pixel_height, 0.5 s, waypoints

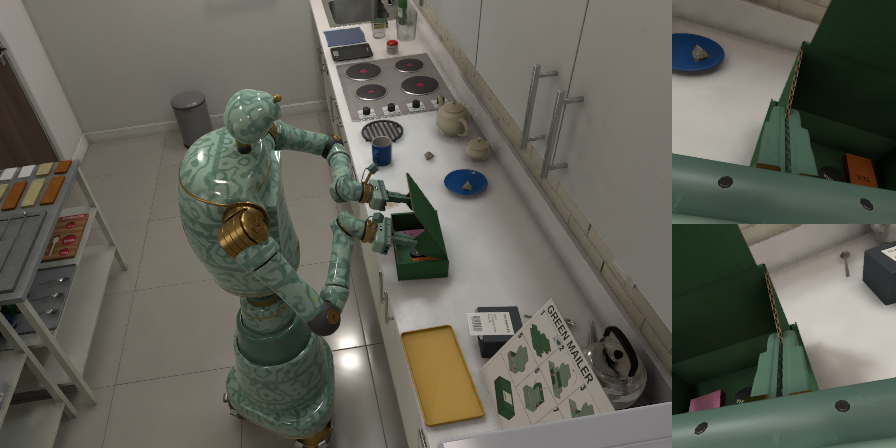R 135 1125 1174, 94 32 -6, -8 5 -100, 2. L 133 1124 1377, 94 32 8, 10 -5 -99, 2. Base. Camera 1273, -6 66 75, 100 8 0

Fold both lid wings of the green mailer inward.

R407249120494492472498 L400204121506508473498 B500500500
